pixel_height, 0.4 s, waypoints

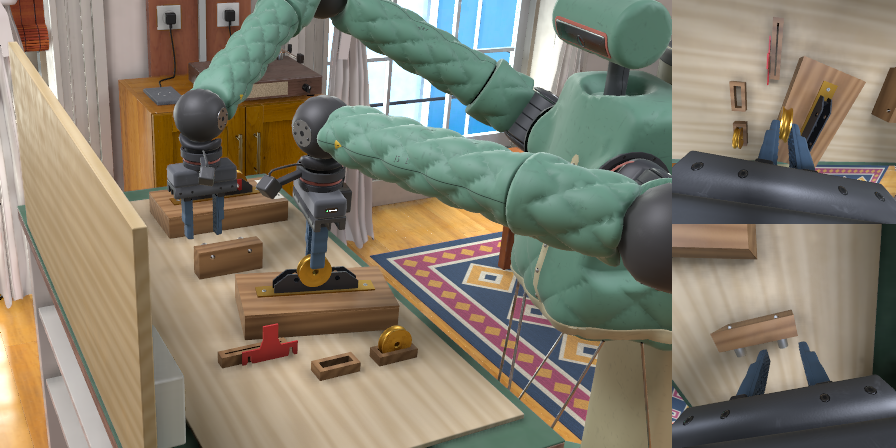R -203 657 1414, 1 100 0, -89 1 -45, 41. L -4 588 1185, -2 100 7, -32 -7 94, 14. Camera 740, 2 41 91, 100 -5 0

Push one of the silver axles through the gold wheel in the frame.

R203232075500500500500 L298238149507512503487
